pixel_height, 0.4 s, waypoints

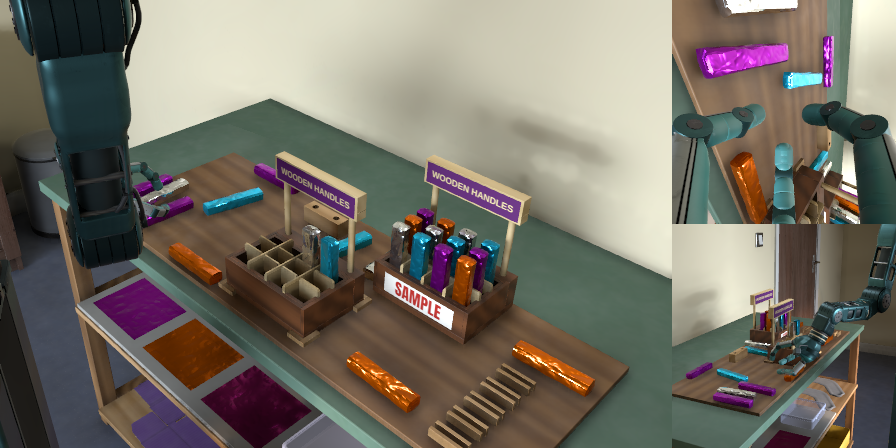R -336 731 1194, 53 58 62, 77 -63 -7, 40, tips 0 -28 152, 24 14 152, -25 14 152. Base. Camera 834, 1 55 84, 100 -2 0

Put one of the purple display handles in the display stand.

R129200080506540537500i500500500m501500499 B500500500
